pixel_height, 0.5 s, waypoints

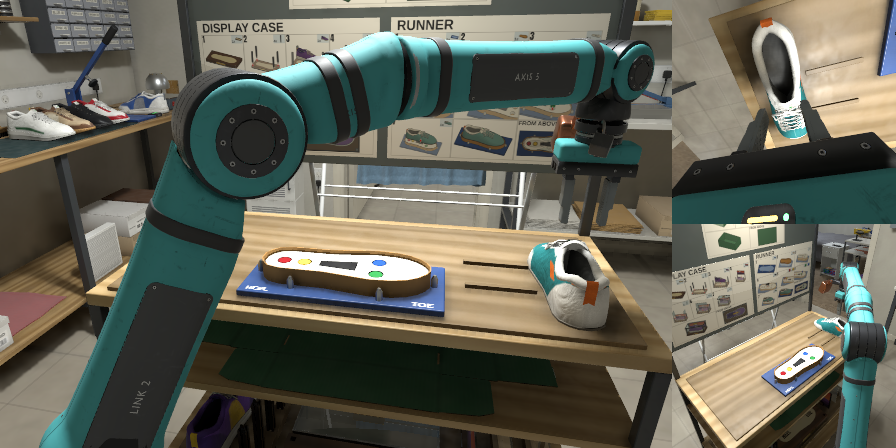R 396 273 714, 0 100 0, -98 0 22, 45. Camera 423, 0 37 93, 100 1 0

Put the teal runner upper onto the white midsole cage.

R569276039500500500565
